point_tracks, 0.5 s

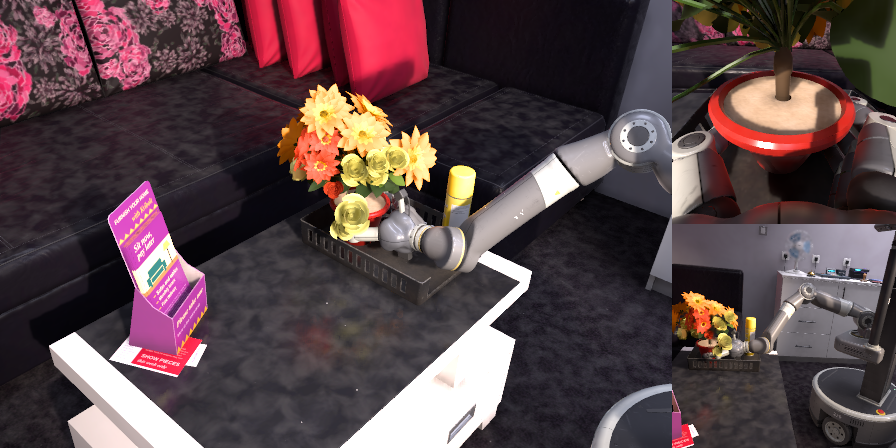R 55 -18 1516, -69 -25 68, 72 -36 60, 94, tips 0 -63 176, 30 63 178, 0 54 178, -30 50 178. Camera 1325, 3 -84 -54
0: (397.3, 228.7, 1.434)
1: (341.1, 224.3, 1.482)
2: (375.0, 207.1, 1.549)
3: (0.000, -0.063, 0.176)
4: (0.030, 0.063, 0.178)
5: (0.000, 0.054, 0.178)
6: (-0.030, 0.050, 0.178)

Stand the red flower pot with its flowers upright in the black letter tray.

0: (396.8, 228.8, 1.433)
1: (339.3, 224.6, 1.479)
2: (376.7, 206.2, 1.552)
3: (0.000, -0.067, 0.176)
4: (0.030, 0.068, 0.178)
5: (0.000, 0.060, 0.178)
6: (-0.030, 0.056, 0.178)
